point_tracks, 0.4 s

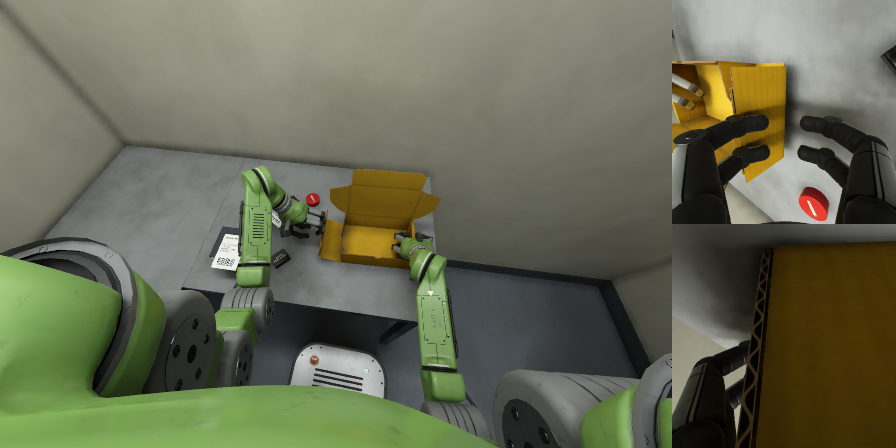R 251 53 825, 12 -22 97, -99 -9 10, 10, tips 18 -11 130, 18 15 128, -18 11 129, -18 -12 129. L -69 23 797, 52 50 69, -85 20 49, 30, tips 18 23 131, 18 -23 130, -18 -23 130, -18 23 131. Base. Head 10 58. Camera 750, 0 -53 -85
0: (416.1, 250.1, 0.708)
1: (413.3, 239.1, 0.823)
2: (404.4, 238.2, 0.826)
3: (0.018, -0.011, 0.130)
4: (0.018, 0.015, 0.128)
5: (-0.018, 0.011, 0.129)
6: (-0.018, -0.012, 0.129)
10: (290.4, 210.4, 0.714)
11: (307.9, 231.4, 0.810)
12: (320.1, 228.7, 0.785)
13: (0.018, 0.023, 0.131)
14: (0.018, -0.023, 0.130)
15: (-0.018, -0.023, 0.130)
16: (-0.018, 0.023, 0.131)
base: (0.000, 0.000, 0.000)
head: (0.176, 1.011)

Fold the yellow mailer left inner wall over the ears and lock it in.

0: (414.6, 252.8, 0.717)
1: (412.1, 240.7, 0.831)
2: (404.2, 239.8, 0.834)
3: (0.018, -0.008, 0.129)
5: (-0.018, 0.007, 0.128)
6: (-0.018, -0.011, 0.128)
10: (314.8, 208.9, 0.695)
11: (327.1, 231.0, 0.792)
12: (340.8, 228.7, 0.770)
13: (0.018, 0.023, 0.130)
14: (0.018, -0.023, 0.131)
16: (-0.018, 0.024, 0.131)
head: (0.174, 1.010)
